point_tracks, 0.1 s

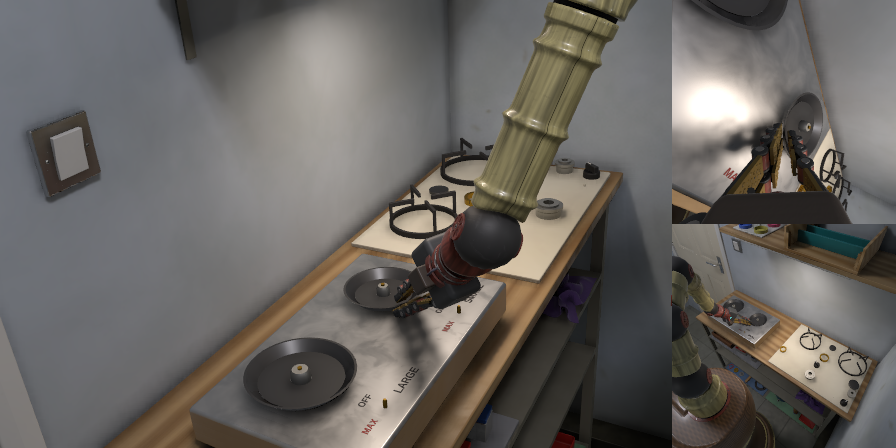R 112 122 1126, -27 39 88, -41 -88 26, 11. Base. Camera 699, -10 -90 -43
0: (436.0, 276.0, 1.020)
1: (410.4, 309.5, 1.122)
2: (401.8, 291.5, 1.130)
base: (0.000, 0.000, 0.000)

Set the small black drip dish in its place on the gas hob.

0: (440.9, 265.6, 1.003)
1: (414.8, 300.8, 1.104)
2: (406.1, 282.7, 1.113)
